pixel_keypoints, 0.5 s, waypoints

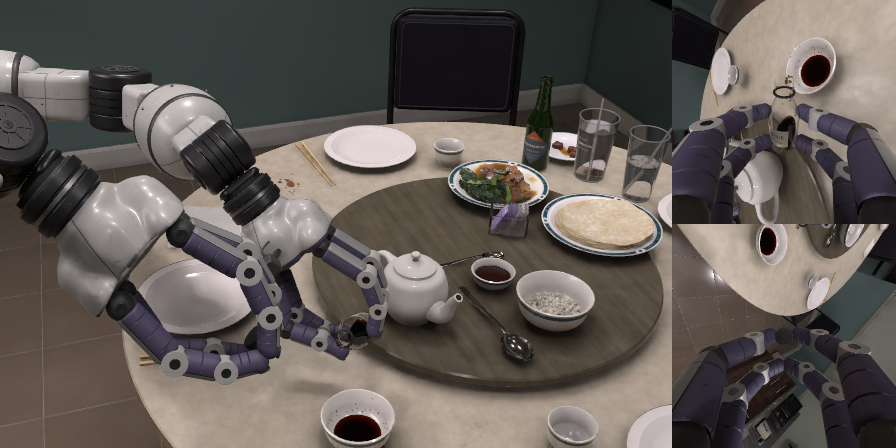R -91 131 898, 74 62 26, 63 -78 4, 23, tips 29 -24 234, 29 25 234, -29 9 233, -29 -10 233. L 32 161 1259, 61 77 18, -78 55 31, 38, tips 30 31 233, 29 -33 233, -29 -33 233, -29 32 234. Camera 1683, 0 -84 -54

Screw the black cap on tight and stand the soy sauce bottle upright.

R360474593415594598431571601t501519492i499470486m500473487r500526487 L444520537478624512500600525t500483494i500528490m500528490r500470489
